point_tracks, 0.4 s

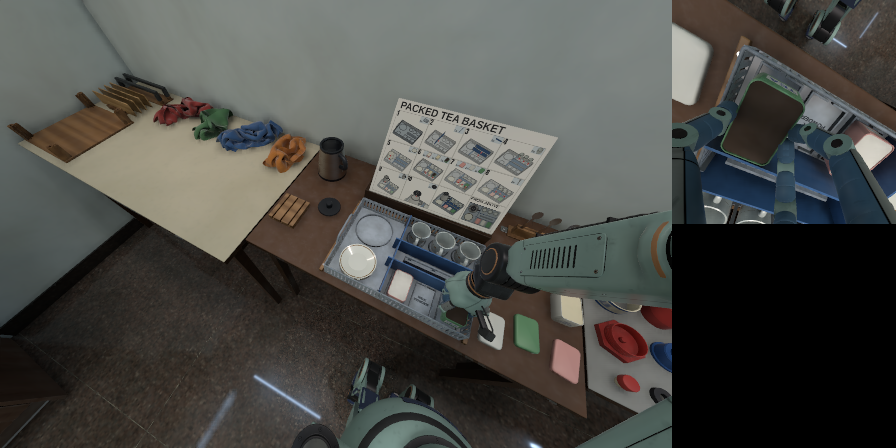R 302 210 599, 0 54 84, -88 -40 25, 37, tips 0 -58 148, 9 7 148, -8 7 147. Base. Head 28 58. Camera 698, 0 -53 -85
0: (471.2, 288.5, 0.498)
1: (459.0, 306.9, 0.592)
2: (437.3, 296.4, 0.607)
3: (0.000, -0.058, 0.148)
4: (0.009, 0.007, 0.148)
5: (-0.008, 0.007, 0.147)
base: (0.000, 0.000, 0.000)
head: (0.495, 1.007)

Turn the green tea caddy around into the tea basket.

0: (465.8, 292.2, 0.522)
1: (451.4, 308.0, 0.618)
2: (436.0, 300.4, 0.628)
3: (0.000, -0.048, 0.149)
4: (0.007, 0.000, 0.145)
5: (-0.006, 0.000, 0.145)
